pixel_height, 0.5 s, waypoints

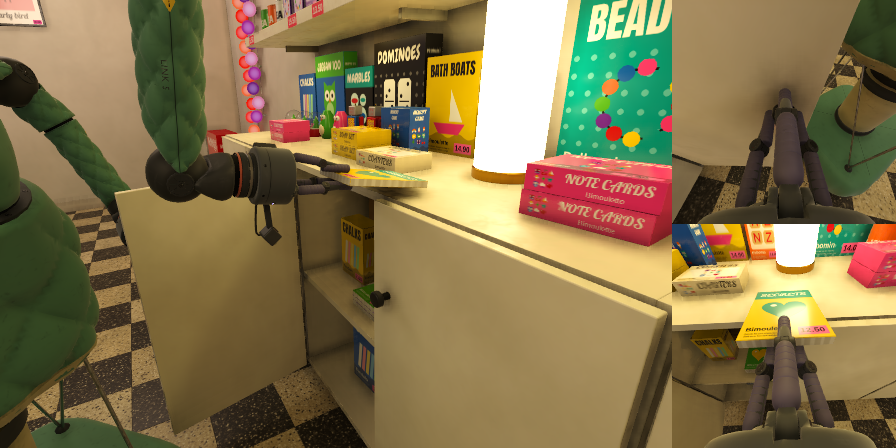R 3 136 593, 88 17 45, 47 -50 -73, 19. L -426 335 764, 60 27 -76, -60 -48 -64, 27. Camera 490, -1 34 94, 100 4 0

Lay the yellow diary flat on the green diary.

R270168375485499531481 L150257152500500501473
